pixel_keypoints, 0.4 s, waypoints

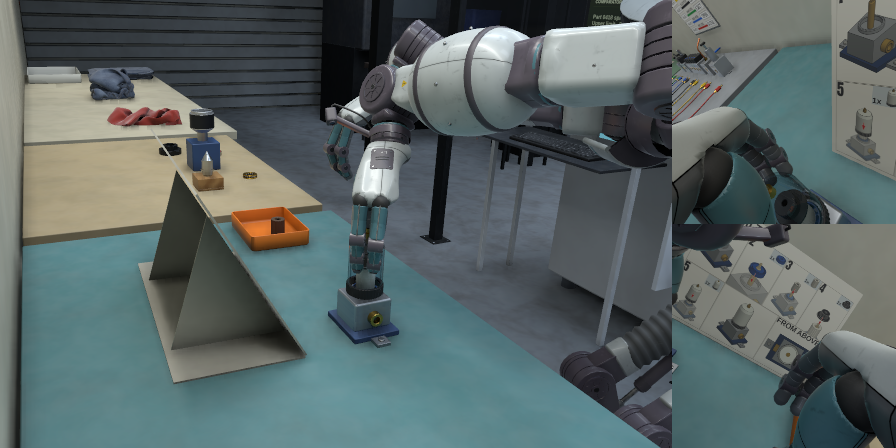R 51 -109 1178, -4 94 34, -95 7 -31, 47, tips 22 25 153, 34 92 155, 9 91 155. L 48 42 949, -5 93 36, 8 -35 93, 60, tips 21 -18 153, 34 -98 155, 9 -98 154. Camera 1293, 4 -94 -34

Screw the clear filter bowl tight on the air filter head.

R529322500542414501508416499t500500500 L534428502517527489543550510t500495500i500505500m500505500
